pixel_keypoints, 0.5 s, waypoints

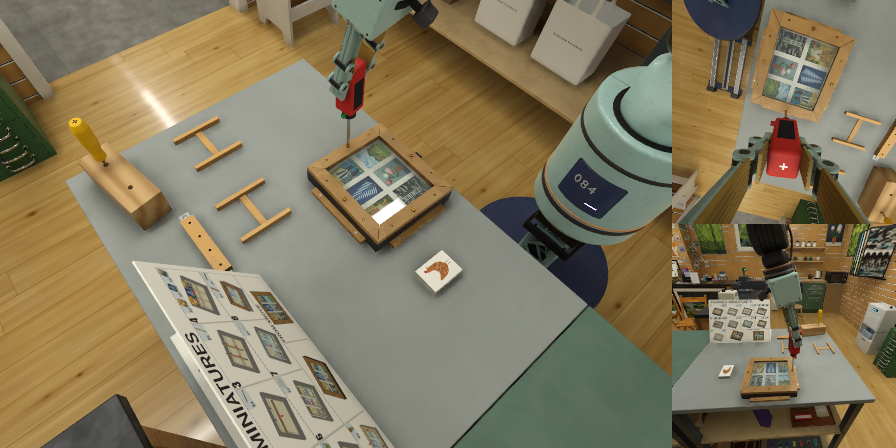R 25 -267 776, -21 34 92, -66 64 -39, 41. Base. Camera 1583, 1 -51 -86

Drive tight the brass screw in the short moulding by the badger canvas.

R530213509521276505503297510 B500500500
